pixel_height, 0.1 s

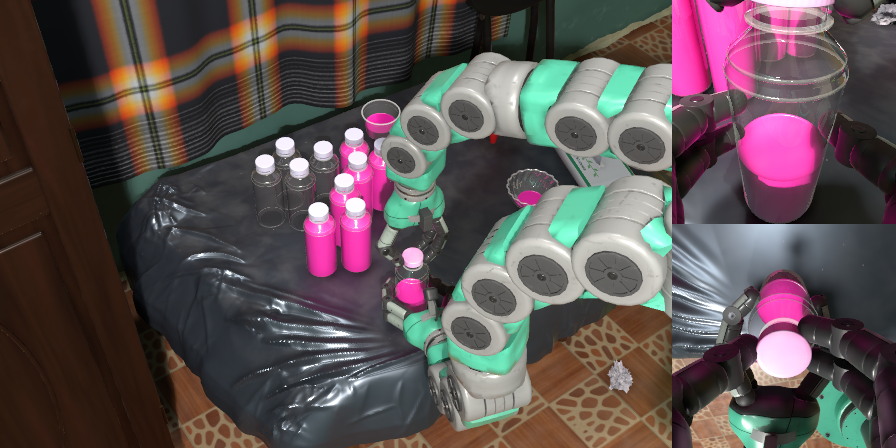R 87 1092 935, 1 100 0, 92 -1 40, 23, tips 0 -23 145, 12 16 145, -12 19 146. L 89 1172 935, -25 24 94, 97 0 25, 44, tips 0 30 145, 12 -30 146, -12 -32 147. Camera 1240, -2 74 68, 100 3 0

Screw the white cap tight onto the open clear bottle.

R411254147500501500485t500523491i500485494m500479492 L411285068500499500485t500476493i500520495m500521495
